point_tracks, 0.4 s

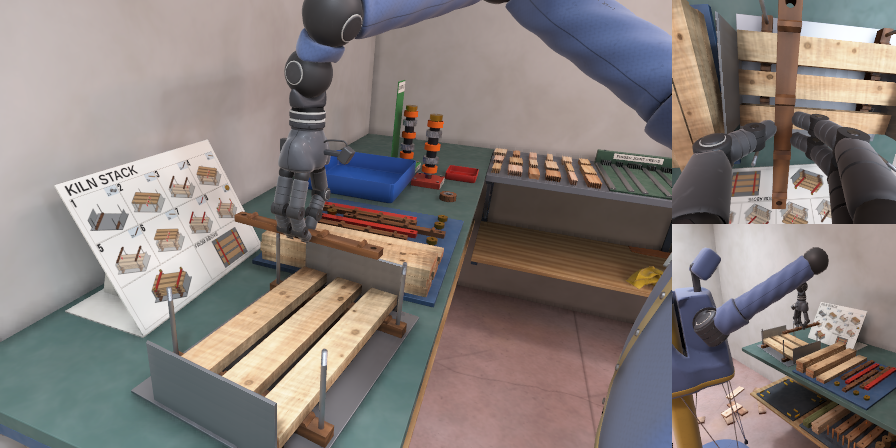R -58 4 813, -6 93 37, -47 30 -83, 18, tips 0 -22 176, 15 19 178, -15 19 178. Base. Camera 1372, 5 -92 -39
0: (305.1, 160.1, 0.769)
1: (308.4, 222.1, 0.829)
2: (297.3, 228.6, 0.797)
3: (0.000, -0.022, 0.176)
4: (0.015, 0.019, 0.178)
5: (-0.015, 0.019, 0.178)
base: (0.000, 0.000, 0.000)

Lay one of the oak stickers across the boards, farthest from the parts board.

0: (281.6, 175.7, 0.681)
1: (284.3, 245.7, 0.734)
2: (275.9, 250.6, 0.715)
3: (0.000, -0.001, 0.167)
4: (0.015, 0.002, 0.171)
5: (-0.015, 0.003, 0.172)
